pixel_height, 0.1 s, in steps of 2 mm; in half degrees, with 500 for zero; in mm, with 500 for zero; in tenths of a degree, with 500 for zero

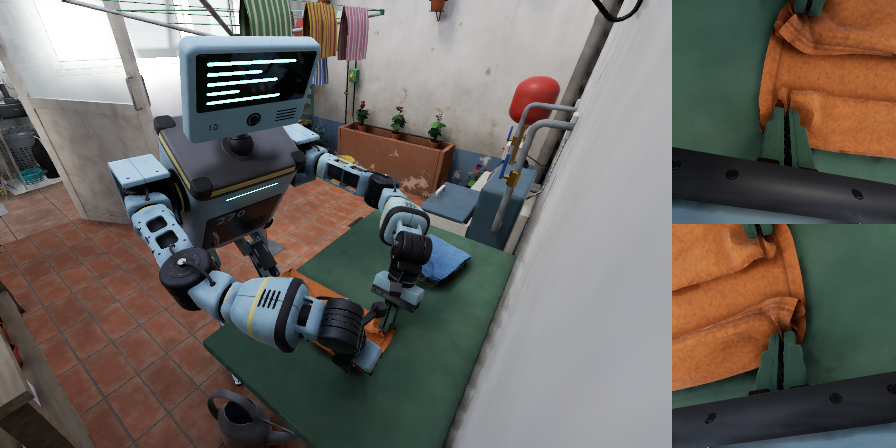R 68 611 388, 23 93 29, 80 -1 -60, 3. L 139 610 483, -23 92 -31, -79 1 61, 3. Base. Camera 1409, 2 55 84, 100 -3 0

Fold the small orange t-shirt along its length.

R357360397500500501501 L384325398500500500499
